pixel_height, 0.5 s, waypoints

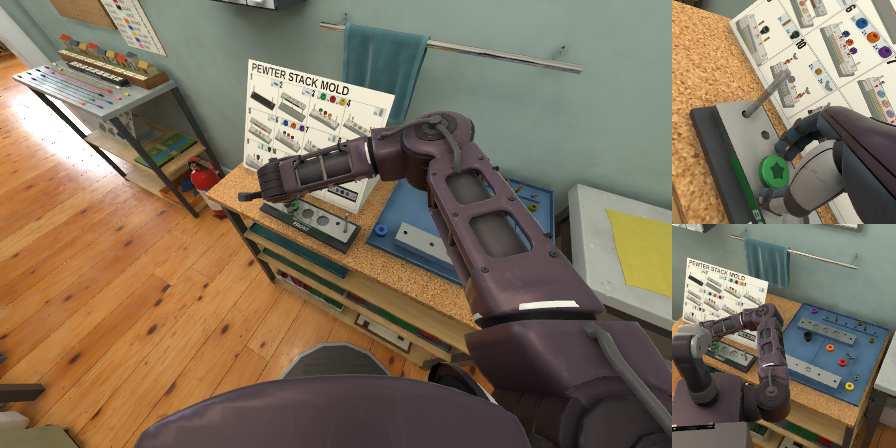R -118 467 391, 0 100 0, 0 0 100, 38, tips 13 14 104, 20 65 105, 5 65 105, -9 34 55, -18 33 50. Base. Camera 509, 0 82 57, 100 0 0

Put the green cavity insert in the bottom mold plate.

R303196079500501500503t500498500i500501500m499500500r500500500l500500500 B500500500
